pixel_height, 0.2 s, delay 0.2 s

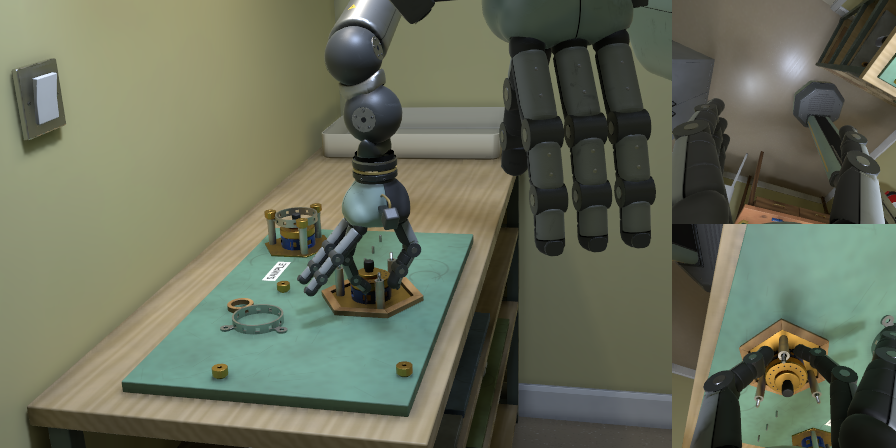R 31 478 1169, -1 100 0, -97 -1 -25, 23, tips 0 -21 145, 23 102 130, 0 19 147, -23 101 131. L 119 158 524, 0 100 0, -9 0 100, 126, tips 0 76 145, 23 -74 147, 0 -74 147, -23 -74 147. Base. Camera 540, -2 32 95, 100 6 0

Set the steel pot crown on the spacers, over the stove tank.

R377267080500499500512t500492500i500501500m500508500r500502498 L549182382500500500500 B500500500
